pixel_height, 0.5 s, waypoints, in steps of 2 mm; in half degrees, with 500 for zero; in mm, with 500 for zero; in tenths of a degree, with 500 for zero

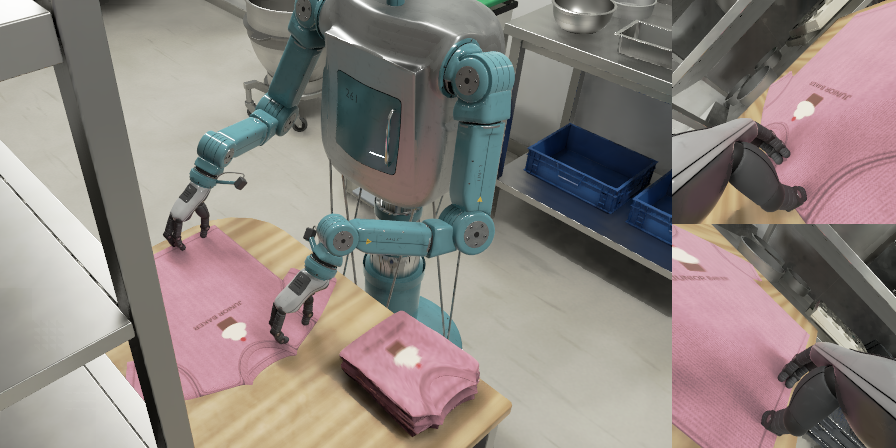R -335 1033 1244, 0 100 -1, -74 -1 -67, 45, tips 15 16 124, 21 76 125, 4 77 125. L -84 1033 964, 0 100 0, 74 0 67, 45, tips 15 -16 124, 21 -76 125, 4 -77 125. Base. Camera 1848, 0 62 78, 100 0 0

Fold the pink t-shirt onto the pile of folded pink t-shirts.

R191238407500500500499t500500500i500500500m500500500 L293327407500500499501t500500500i500499500m500500500
